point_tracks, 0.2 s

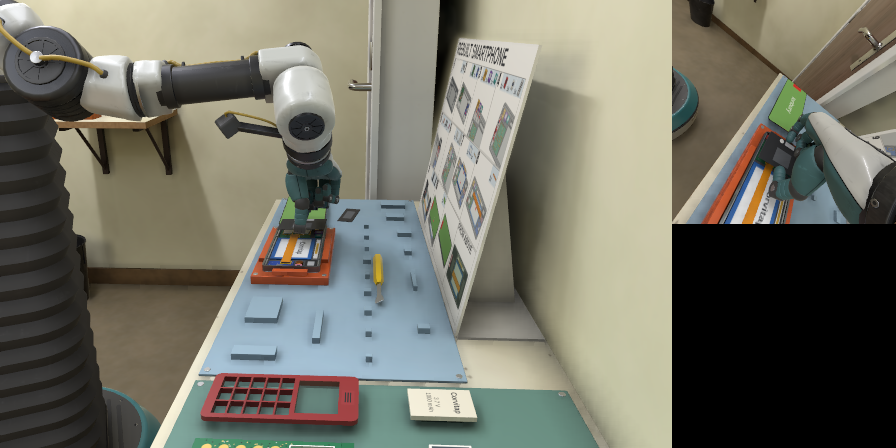R -50 5 832, -1 94 33, 6 -33 94, 25, tips 17 19 107, 17 74 107, 7 44 65, -10 41 59, -21 41 53. Base. Camera 1132, 0 -94 -34
0: (301.6, 148.8, 0.793)
1: (300.8, 231.5, 0.811)
2: (304.2, 221.7, 0.853)
3: (0.017, 0.019, 0.107)
4: (0.017, 0.074, 0.107)
5: (0.007, 0.044, 0.065)
6: (-0.010, 0.041, 0.059)
7: (-0.021, 0.041, 0.053)
base: (0.000, 0.000, 0.000)

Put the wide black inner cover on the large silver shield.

0: (302.6, 152.6, 0.796)
1: (301.3, 233.3, 0.821)
2: (303.4, 226.8, 0.849)
3: (0.017, 0.021, 0.106)
4: (0.017, 0.070, 0.106)
6: (-0.010, 0.041, 0.060)
